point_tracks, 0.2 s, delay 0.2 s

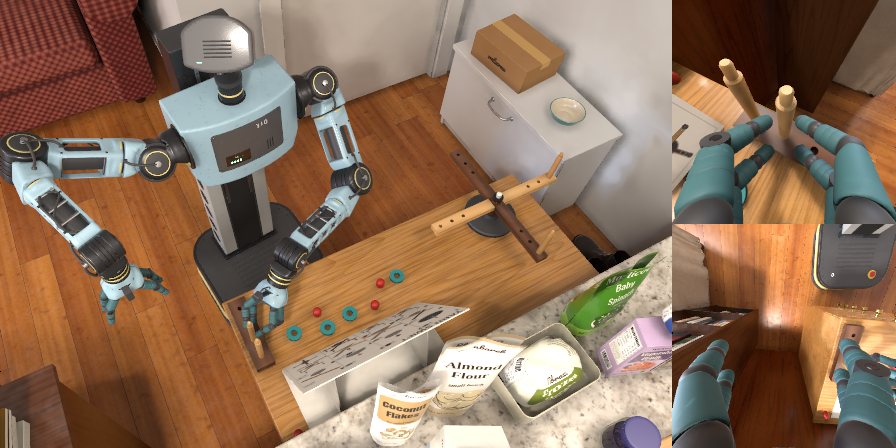R -464 174 1254, -2 54 84, 83 -46 31, 112, tips 19 -66 131, 19 66 131, -19 66 131, -19 -66 131. L -205 265 1403, -42 87 27, -82 -49 29, 23, tips 19 19 131, 19 -20 131, -19 -19 131, -19 19 131. Base. Camera 2087, 2 -54 -84
0: (117.6, 274.3, 1.153)
1: (106.8, 312.7, 1.233)
2: (160.7, 284.1, 1.274)
3: (0.019, -0.066, 0.131)
4: (0.019, 0.066, 0.131)
5: (-0.019, 0.066, 0.131)
6: (-0.019, -0.066, 0.131)
10: (274.0, 286.5, 1.371)
11: (249.5, 320.8, 1.409)
12: (262.3, 329.7, 1.397)
13: (0.019, 0.019, 0.131)
14: (0.019, -0.020, 0.131)
15: (-0.019, -0.019, 0.131)
16: (-0.019, 0.019, 0.131)
base: (0.000, 0.000, 0.000)

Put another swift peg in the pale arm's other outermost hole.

0: (117.7, 274.3, 1.153)
1: (106.8, 312.7, 1.233)
2: (160.8, 284.1, 1.274)
10: (274.1, 286.5, 1.371)
11: (251.4, 322.1, 1.408)
12: (260.5, 328.4, 1.399)
13: (0.019, 0.013, 0.130)
14: (0.019, -0.011, 0.129)
15: (-0.019, -0.010, 0.129)
16: (-0.019, 0.011, 0.129)
